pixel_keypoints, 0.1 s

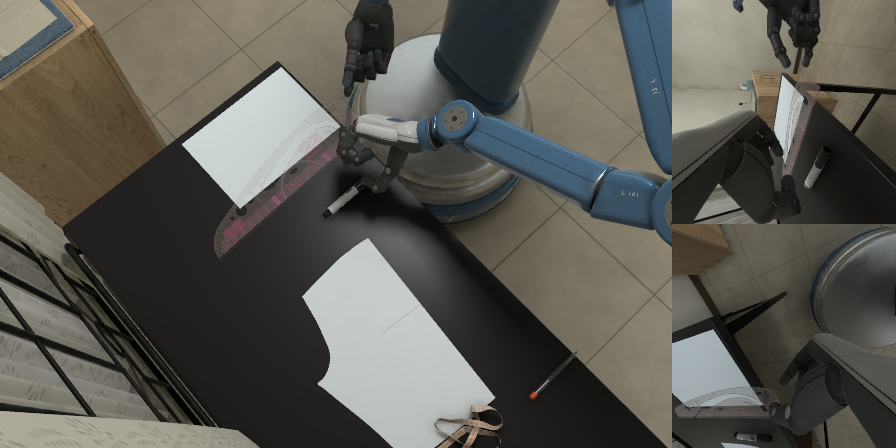R 29 -323 1564, -24 96 -17, 6 19 98, 19, tips 22 37 177, 22 94 178, 9 62 105, -14 57 94, -30 56 85. L 36 -103 1422, -52 68 51, 67 70 -25, 22, tips 24 -36 155, 24 -97 156, 9 -62 105, -14 -57 94, -30 -55 85. Camera 1394, -2 -32 -95

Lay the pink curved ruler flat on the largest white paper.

R524236501510302503511310498t500503499i500497499m500500501r500499500l500499500 L553370524526444514511422515t500500500i500501500m500500500r500500500l501500500
